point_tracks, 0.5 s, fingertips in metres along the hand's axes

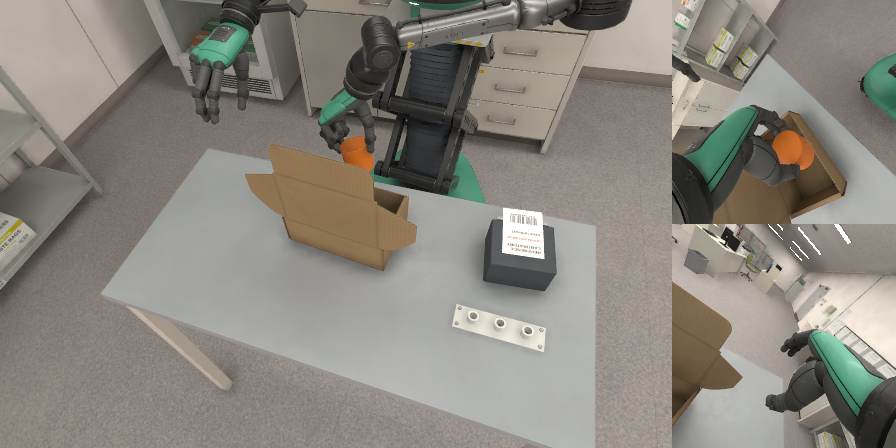R -192 -202 731, -9 85 52, -41 44 -80, 73, tips 15 2 124, 23 91 125, 6 91 125, -10 40 66, -22 39 59. L 34 -153 808, 26 73 63, 84 15 -52, 49, tips 15 -12 124, 24 -76 126, 7 -76 125, -10 -43 56, -22 -42 51. Base. Camera 747, -9 -59 -80
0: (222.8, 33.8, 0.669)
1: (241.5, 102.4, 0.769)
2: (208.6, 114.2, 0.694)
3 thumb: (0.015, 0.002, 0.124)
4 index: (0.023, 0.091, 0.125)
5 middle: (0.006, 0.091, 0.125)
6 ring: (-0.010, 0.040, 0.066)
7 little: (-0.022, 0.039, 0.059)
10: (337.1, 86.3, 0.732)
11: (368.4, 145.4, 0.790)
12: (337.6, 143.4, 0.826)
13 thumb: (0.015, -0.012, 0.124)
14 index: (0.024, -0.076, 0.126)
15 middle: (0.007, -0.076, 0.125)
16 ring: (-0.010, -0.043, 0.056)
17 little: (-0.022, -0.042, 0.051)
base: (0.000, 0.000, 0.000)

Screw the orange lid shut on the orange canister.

0: (222.9, 34.1, 0.669)
1: (241.6, 102.6, 0.769)
2: (208.8, 114.4, 0.694)
4 index: (0.024, 0.091, 0.125)
7 little: (-0.021, 0.039, 0.059)
10: (332.6, 131.5, 0.710)
11: (354.6, 175.1, 0.807)
12: (327.9, 182.5, 0.805)
13 thumb: (0.020, -0.056, 0.111)
14 index: (0.021, -0.055, 0.120)
15 middle: (0.006, -0.055, 0.118)
16 ring: (-0.010, -0.042, 0.057)
